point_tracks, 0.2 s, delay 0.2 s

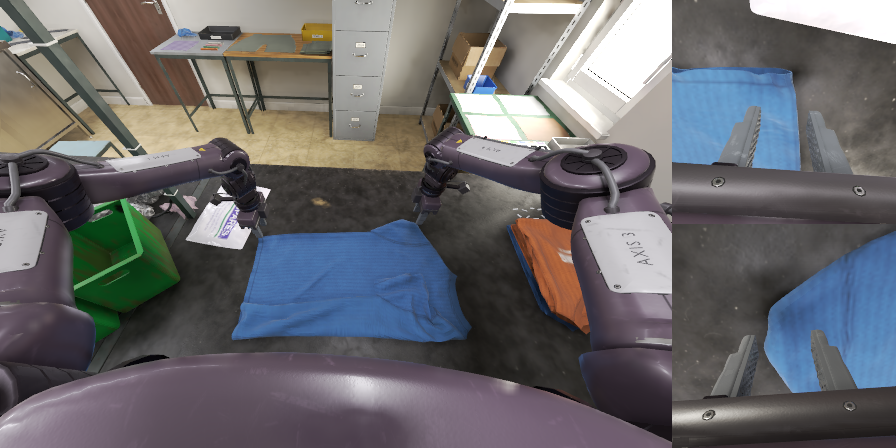R 283 -30 770, 0 59 81, -7 81 -59, 44. L -248 15 740, 0 59 81, 7 -81 59, 38. Base. Head 4 54. Camera 687, 0 -58 -81
0: (429.6, 189.4, 0.673)
1: (416.2, 207.0, 0.788)
2: (418.9, 221.7, 0.751)
10: (248.6, 203.6, 0.643)
11: (262.3, 220.5, 0.757)
12: (257.6, 234.9, 0.723)
base: (0.000, 0.000, 0.000)
head: (0.070, 0.941)

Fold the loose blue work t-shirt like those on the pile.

0: (424.9, 196.6, 0.701)
1: (412.7, 212.4, 0.817)
2: (415.0, 226.8, 0.780)
10: (250.8, 211.9, 0.670)
11: (263.8, 227.0, 0.784)
12: (259.3, 241.2, 0.750)
